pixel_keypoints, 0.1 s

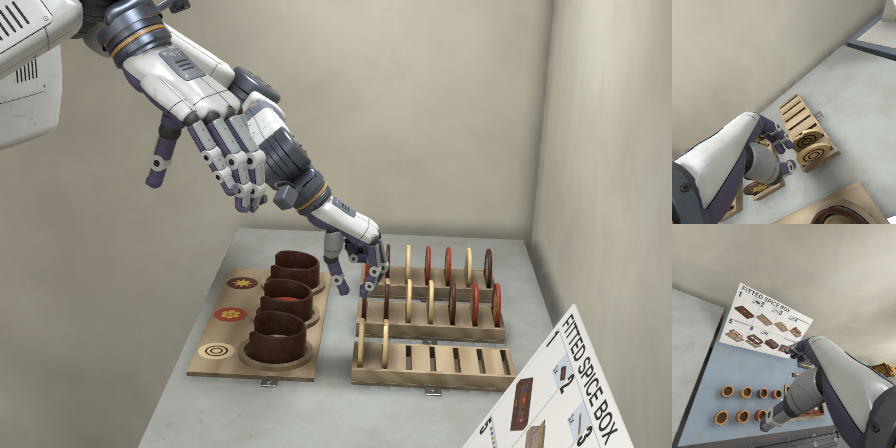R -130 -38 980, -2 94 33, 90 17 -40, 96, tips 15 -12 123, 21 106 124, 4 106 125, -13 107 122, -28 104 102. L 28 93 1482, 3 94 34, -100 1 7, 15, tips 15 -32 125, 24 -62 125, 6 -62 126, -10 -40 66, -22 -39 60. Base. Camera 1511, 2 -94 -33

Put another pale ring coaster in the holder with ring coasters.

R366261500320428500419455500 L526507493511619493537621493t500500500i500499500m500500500r500500500l501500499
